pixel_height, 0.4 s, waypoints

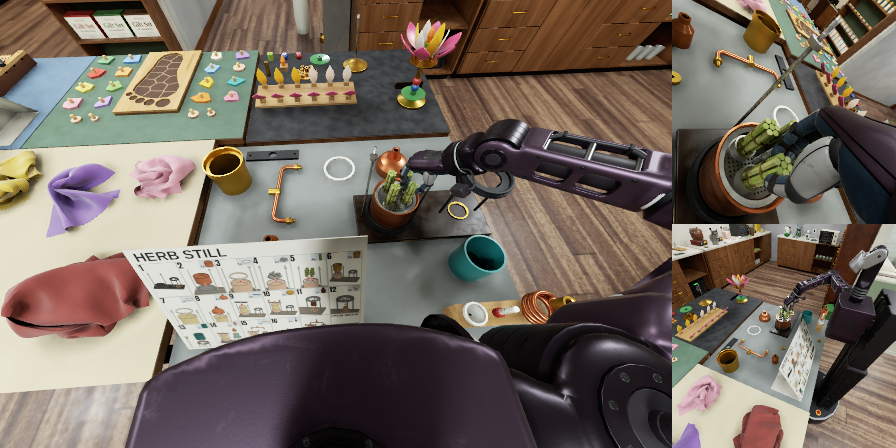R 182 431 335, 0 100 2, -75 -1 66, 17, tips 12 23 104, 20 52 105, 5 52 106, -8 35 47, -18 35 43. Base. Camera 621, 0 88 48, 100 0 0

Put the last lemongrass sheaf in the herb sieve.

R410186186500502499486t500506499i500497499m500497499r500500500l501499501 B500500499
